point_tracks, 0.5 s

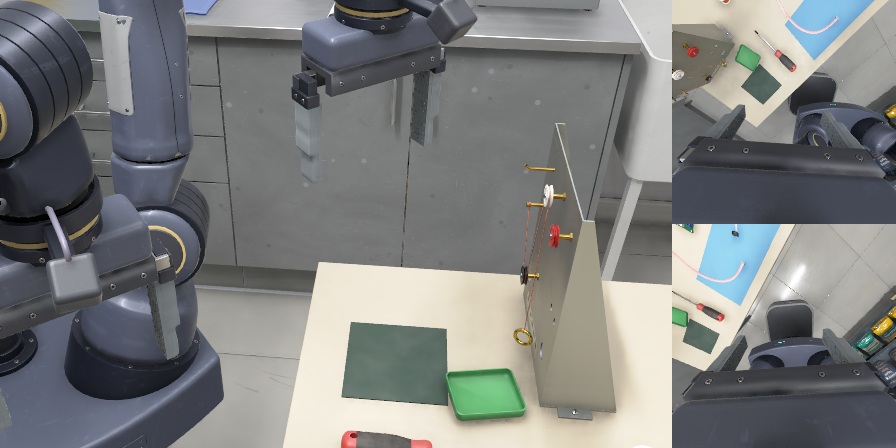R -177 104 543, 0 82 58, -84 31 -45, 110. L 30 -69 690, 0 82 58, -84 31 -45, 110. Camera 717, 0 -82 -58
0: (49.2, 233.0, 0.473)
1: (170.8, 335.2, 0.572)
2: (-10.4, 409.2, 0.514)
10: (372.5, 16.8, 0.621)
11: (306.4, 167.0, 0.661)
12: (424.9, 127.8, 0.719)

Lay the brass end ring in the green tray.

0: (50.0, 232.0, 0.474)
1: (171.5, 334.4, 0.572)
2: (-9.6, 408.3, 0.514)
10: (374.8, 44.9, 0.647)
11: (332.9, 188.6, 0.690)
12: (422.3, 147.5, 0.740)
